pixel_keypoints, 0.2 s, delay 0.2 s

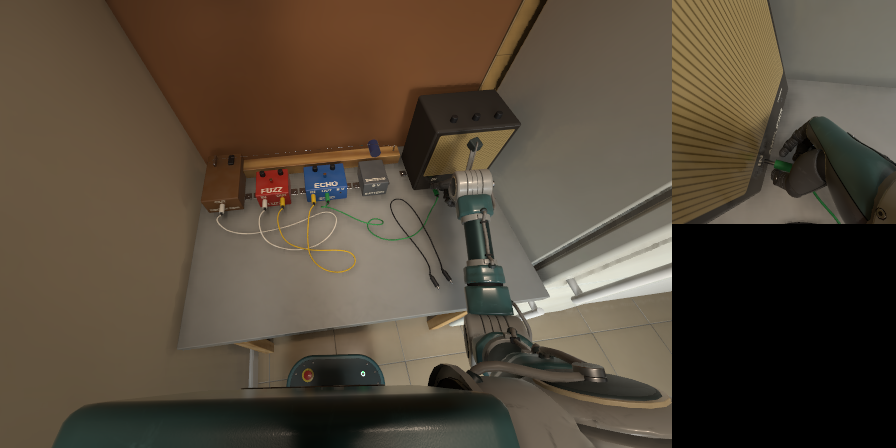R 319 -112 787, -40 -13 91, 90 13 42, 10, tips 15 29 124, 15 64 125, 6 44 75, -10 40 66, -21 40 59. Base. Head -1 59. Camera 669, 0 -51 -86

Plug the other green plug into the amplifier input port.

R636460493597456491607459496t500500500i500500500m500500499r500500500l500500500 B500500500
